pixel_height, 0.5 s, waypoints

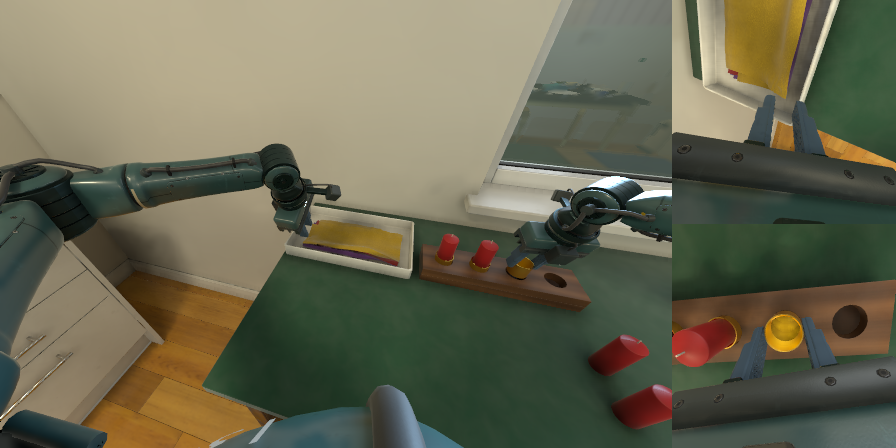R 421 404 368, 3 96 27, 99 0 -14, 40. L -74 373 454, 11 93 36, -25 38 -89, 21. Base. Camera 481, 0 62 78, 100 0 0

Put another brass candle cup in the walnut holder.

R521264070500500500492 L305226109501500500500 B500500500
